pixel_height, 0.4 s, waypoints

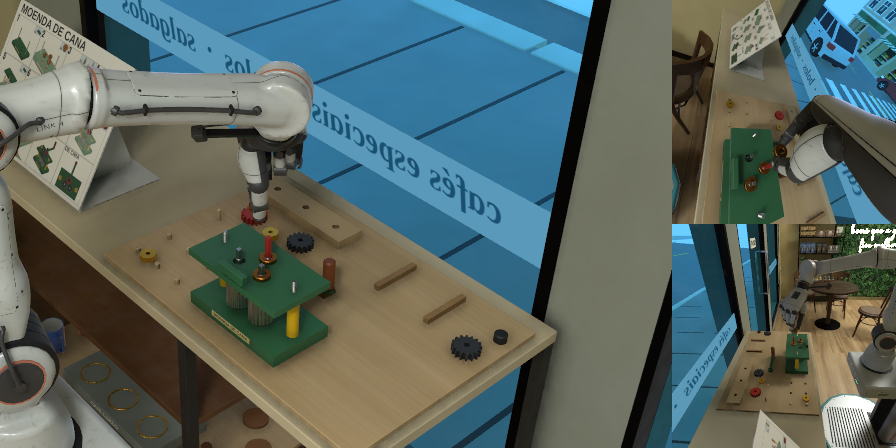R -81 936 1408, 2 100 1, -17 -1 99, 11, tips 21 44 176, 22 88 178, 10 64 89, -15 61 79, -31 60 72. Base. Camera 1176, 3 57 82, 100 -5 0

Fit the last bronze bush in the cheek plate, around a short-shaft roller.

R238226196498481502489t502517495i503485495m500500500r500501500l501500500 B500500500
